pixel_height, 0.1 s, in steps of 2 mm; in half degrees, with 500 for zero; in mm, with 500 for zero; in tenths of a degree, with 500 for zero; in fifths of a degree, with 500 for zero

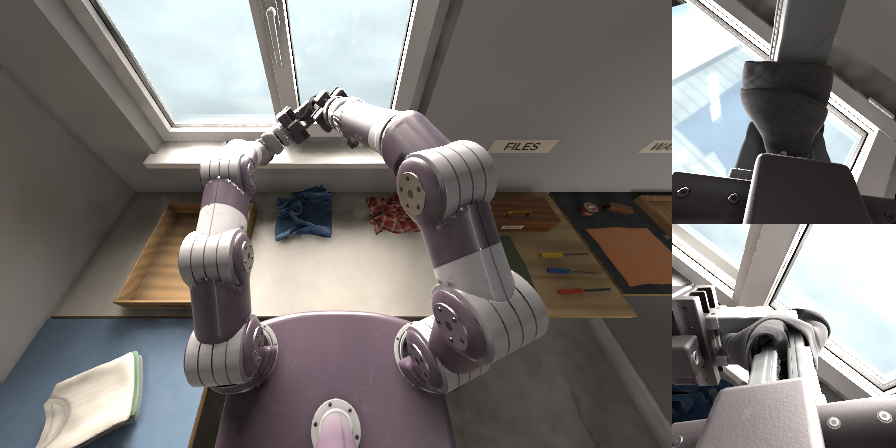R -44 330 642, -35 33 88, 69 -55 48, 12. L -53 345 674, 79 -41 46, 52 85 -12, 24. Base. Head 0 55. Camera 1640, 0 82 57, 100 0 0

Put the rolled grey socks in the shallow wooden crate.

R319104655501500500501 L318104648501501501491 B500500500
